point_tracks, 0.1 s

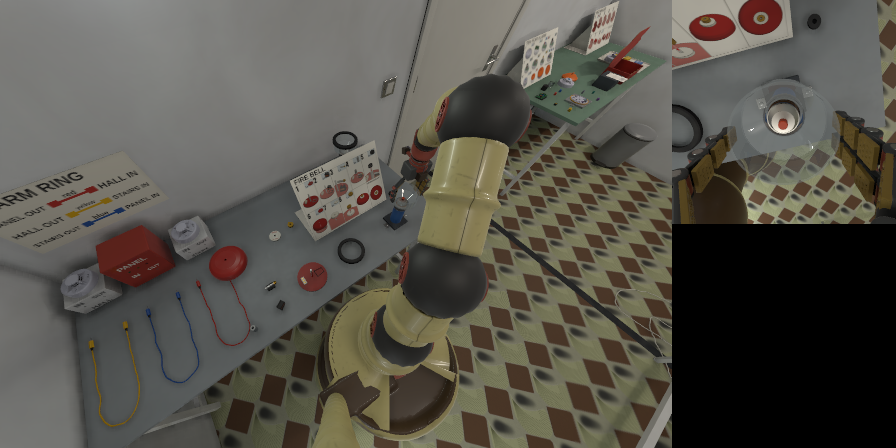R 282 -118 948, 0 53 85, 92 -33 21, 109. Base. Camera 933, 0 -53 -85
0: (412.7, 173.0, 0.846)
1: (390.6, 198.9, 0.934)
2: (417.6, 189.4, 0.962)
base: (0.000, 0.000, 0.000)

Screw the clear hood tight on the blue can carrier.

0: (412.6, 173.0, 0.846)
1: (388.9, 199.7, 0.932)
2: (419.0, 188.8, 0.963)
